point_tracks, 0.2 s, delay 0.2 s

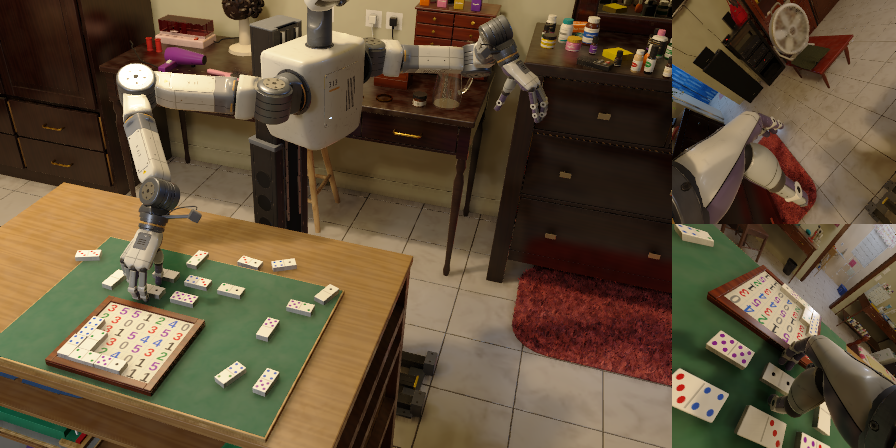R -435 151 1516, -3 85 53, -33 49 -81, 48, tips 15 14 125, 23 78 126, 7 76 126, -10 41 66, -22 39 59. L 495 -304 1760, -2 84 55, -80 -34 50, 96, tips 15 12 123, 21 -106 124, 4 -106 125, -13 -107 122, -28 -104 102. Base. Camera 1814, 2 -84 -55
0: (143.0, 244.5, 1.453)
1: (157.4, 279.1, 1.544)
2: (141.3, 295.5, 1.489)
3: (0.015, 0.014, 0.125)
4: (0.023, 0.078, 0.126)
5: (0.007, 0.076, 0.126)
6: (-0.010, 0.041, 0.066)
7: (-0.022, 0.039, 0.059)
10: (524.6, 68.8, 1.694)
11: (497.1, 106.0, 1.789)
12: (537.1, 116.9, 1.731)
13: (0.015, 0.012, 0.123)
14: (0.021, -0.106, 0.124)
15: (0.004, -0.106, 0.125)
16: (-0.013, -0.107, 0.122)
17: (-0.028, -0.104, 0.102)
base: (0.000, 0.000, 0.000)

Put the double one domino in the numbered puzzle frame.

0: (143.0, 244.6, 1.454)
1: (155.6, 280.9, 1.538)
2: (143.1, 293.7, 1.495)
3: (0.015, 0.021, 0.125)
4: (0.023, 0.069, 0.126)
5: (0.007, 0.066, 0.126)
7: (-0.021, 0.040, 0.059)
10: (524.6, 68.9, 1.695)
11: (497.1, 106.1, 1.789)
12: (537.0, 117.0, 1.732)
